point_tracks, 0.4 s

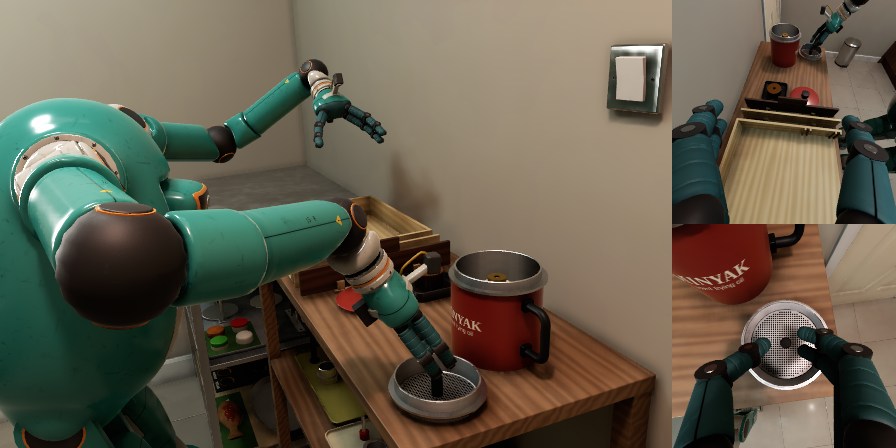R 131 178 763, 55 75 36, 25 27 -93, 29, tips 0 -24 145, 12 23 147, -12 23 147. L 31 -190 1244, 36 75 -56, -91 17 -37, 126, tips 0 75 145, 12 -74 147, -12 -74 147. Camera 479, -7 -95 -31
0: (385.1, 292.4, 0.719)
1: (424.2, 346.1, 0.786)
2: (439.1, 363.8, 0.740)
3: (0.000, -0.024, 0.145)
4: (0.012, 0.023, 0.147)
5: (-0.012, 0.023, 0.147)
10: (329.4, 102.8, 1.311)
11: (318.4, 141.0, 1.217)
12: (378.3, 133.2, 1.271)
13: (0.000, 0.075, 0.145)
14: (0.012, -0.074, 0.147)
15: (-0.012, -0.074, 0.147)

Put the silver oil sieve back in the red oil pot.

0: (387.4, 316.5, 0.730)
1: (427.3, 369.8, 0.791)
2: (438.3, 383.4, 0.757)
3: (0.000, -0.019, 0.144)
4: (0.012, 0.018, 0.146)
5: (-0.012, 0.018, 0.146)
10: (329.5, 103.0, 1.311)
11: (318.5, 141.1, 1.217)
12: (378.4, 133.4, 1.271)
